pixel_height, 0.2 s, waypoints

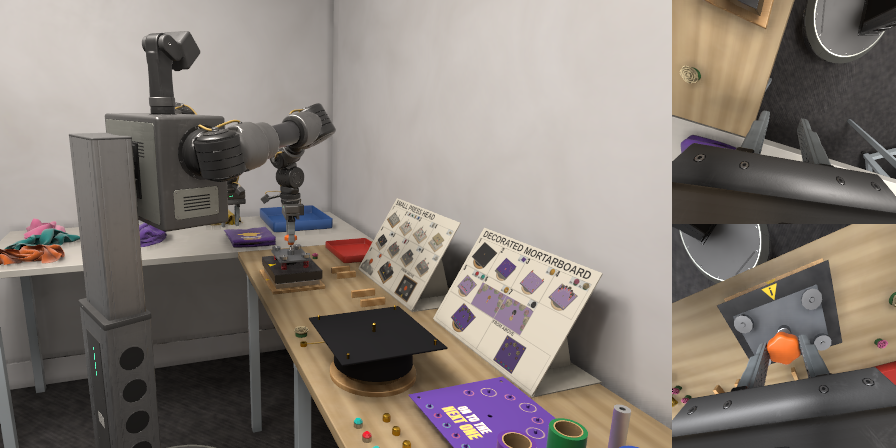R -151 453 1697, 0 100 0, -21 0 98, 42. L -390 444 1856, 0 100 0, -89 0 -46, 40. Base. Camera 611, 0 23 97, 100 -1 0

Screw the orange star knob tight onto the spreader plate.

R290236157500500500491 B500500500
